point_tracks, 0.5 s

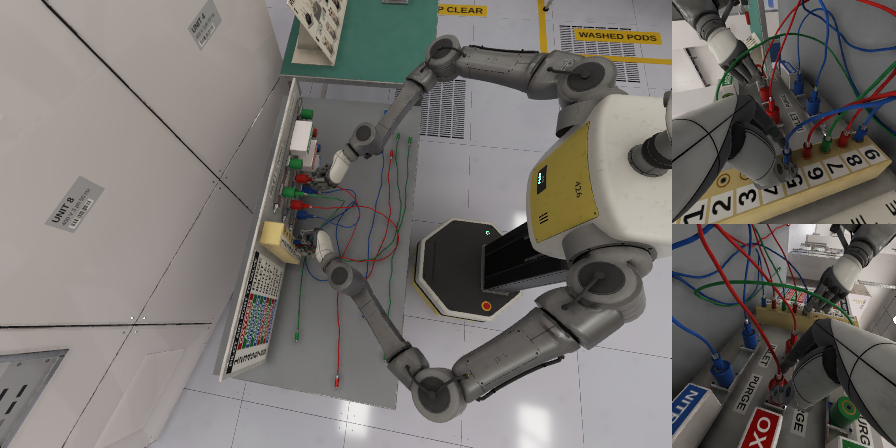R -75 -157 1048, -82 5 58, -15 94 -29, 10, tips 16 32 134, 17 69 136, 7 47 72, -11 46 66. L -114 63 977, -82 4 58, -15 94 -29, 12, tips 15 -31 134, 16 -71 136, 7 -47 77, -11 -43 70. Base. Camera 1877, -7 -31 -95
0: (342.0, 173.3, 0.979)
1: (314.3, 174.3, 1.052)
2: (312.8, 182.0, 1.043)
3: (0.016, 0.032, 0.134)
4: (0.017, 0.069, 0.136)
5: (0.007, 0.047, 0.072)
6: (-0.011, 0.046, 0.066)
10: (329.6, 241.9, 0.908)
11: (299.0, 246.9, 0.973)
12: (300.9, 237.5, 0.982)
13: (0.015, -0.031, 0.134)
14: (0.016, -0.071, 0.136)
15: (0.007, -0.047, 0.077)
16: (-0.011, -0.043, 0.070)
base: (0.000, 0.000, 0.000)

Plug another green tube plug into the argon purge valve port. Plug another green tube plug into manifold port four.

0: (359.3, 167.0, 0.952)
1: (331.3, 165.5, 1.031)
2: (328.8, 172.8, 1.023)
4: (0.016, 0.069, 0.135)
5: (0.007, 0.046, 0.079)
6: (-0.011, 0.044, 0.071)
10: (347.0, 247.4, 0.871)
11: (314.7, 256.1, 0.934)
12: (315.2, 246.3, 0.943)
13: (0.015, -0.032, 0.134)
14: (0.016, -0.070, 0.136)
15: (0.006, -0.048, 0.080)
16: (-0.011, -0.044, 0.071)
